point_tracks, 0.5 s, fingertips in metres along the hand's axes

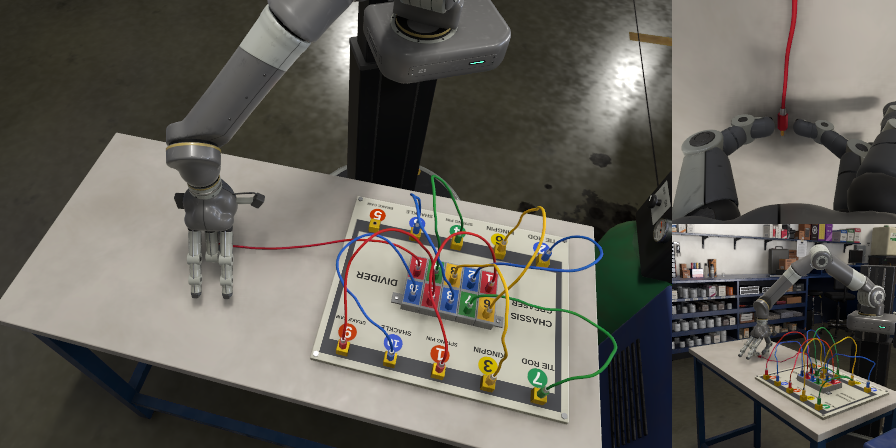R -238 40 1062, 0 61 79, -3 79 -61, 22, tips 0 -24 158, 30 124 157, 0 22 160, -30 125 157. Base. Camera 919, 0 -56 -83
0: (211.1, 205.9, 0.967)
1: (223.9, 234.0, 1.075)
2: (220.6, 250.4, 1.049)
3 thumb: (0.000, -0.024, 0.158)
4 index: (0.030, 0.124, 0.157)
5 middle: (0.000, 0.022, 0.160)
6 ring: (-0.030, 0.125, 0.157)
base: (0.000, 0.000, 0.000)

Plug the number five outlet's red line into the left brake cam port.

0: (213.1, 210.3, 0.979)
1: (225.2, 238.8, 1.085)
2: (222.7, 252.8, 1.063)
3 thumb: (0.000, -0.019, 0.158)
5 middle: (0.000, 0.017, 0.160)
6 ring: (-0.030, 0.124, 0.157)
